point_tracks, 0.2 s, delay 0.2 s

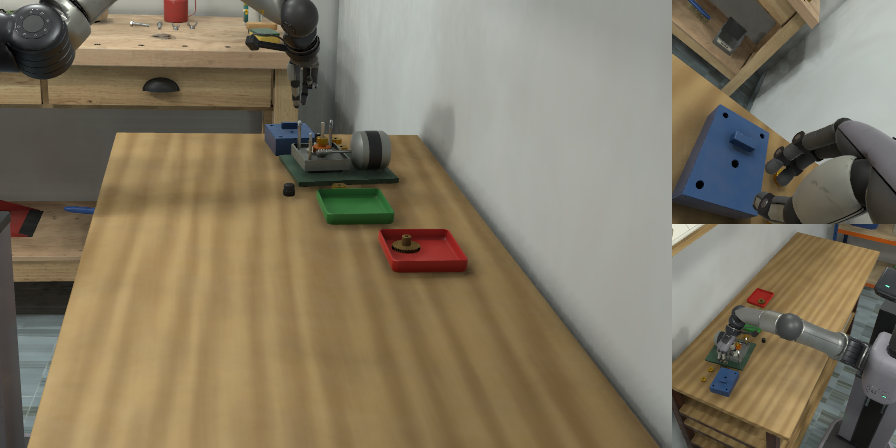R -72 -236 1935, -6 93 37, 16 -36 92, 15, tips 13 26 104, 20 53 105, 5 54 105, -8 34 56. Base. Camera 549, 4 -94 -34
0: (299.9, 36.7, 1.891)
1: (295.5, 101.5, 1.919)
2: (299.1, 97.0, 1.951)
3: (0.013, 0.026, 0.104)
4: (0.020, 0.053, 0.105)
5: (0.005, 0.054, 0.105)
6: (-0.008, 0.034, 0.056)
base: (0.000, 0.000, 0.000)

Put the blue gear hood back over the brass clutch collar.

0: (285.9, 34.9, 1.927)
1: (289.7, 98.8, 1.953)
2: (289.1, 94.4, 1.987)
4: (0.019, 0.054, 0.105)
6: (-0.008, 0.033, 0.056)
